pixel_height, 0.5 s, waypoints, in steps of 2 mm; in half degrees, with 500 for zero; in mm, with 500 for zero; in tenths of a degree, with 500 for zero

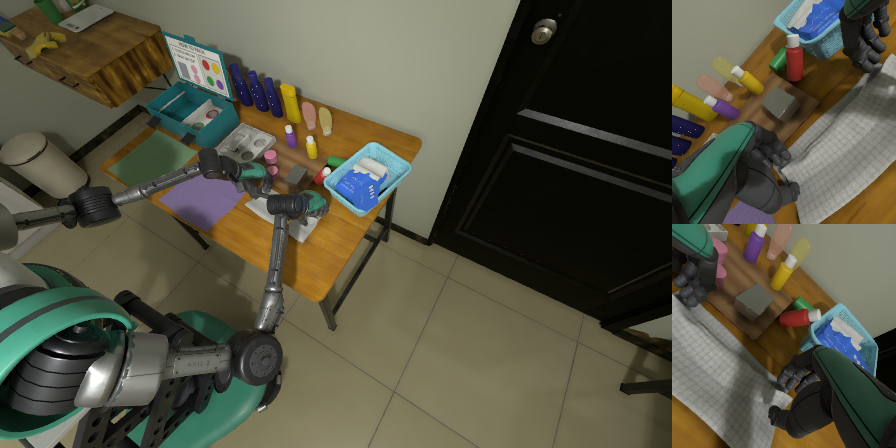R -138 785 500, -3 100 -5, 42 6 90, 30, tips 15 24 124, 21 69 126, 4 69 125, -12 70 122, -28 72 109. L -299 790 607, -6 100 -4, -71 -7 -70, 30, tips 15 -24 124, 21 -69 126, 4 -70 126, -13 -70 122, -28 -72 109. Base. Camera 1528, -6 86 51, 100 7 0

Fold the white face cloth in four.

R308218366499500500501t500500500i500500500m500500500r500500500l500500500 L261193365500500500501t500500500i500500500m500500500r500500500l500500500 B500500500
